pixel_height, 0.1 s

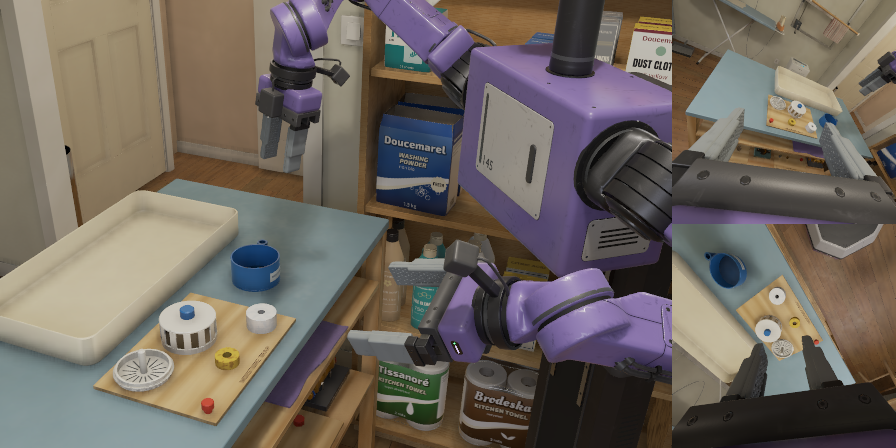R -80 442 1071, -15 99 3, 70 13 -70, 44. L 60 443 655, -78 33 53, 45 -29 84, 94. Base. Camera 805, 1 46 89, 100 -2 0

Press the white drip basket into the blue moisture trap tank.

R254186321511454513500 L383305363500500500500 B500500500
